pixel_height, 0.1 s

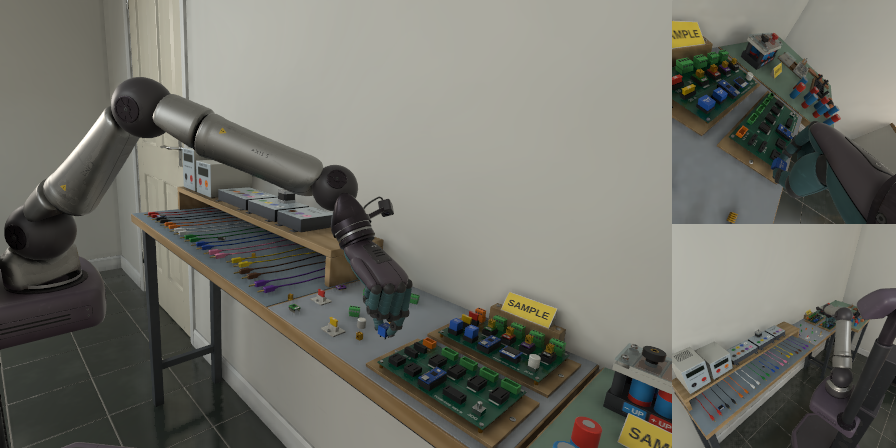R 96 311 591, 2 100 -3, 67 -3 -74, 1, tips 16 36 124, 16 60 125, 7 45 62, -10 43 56, -22 42 51. Base. Camera 375, 1 24 97, 100 -6 0

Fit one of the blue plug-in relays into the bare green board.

R398336058499504499499t504528487i506471486m500500500r500500500l500500500 B500500500
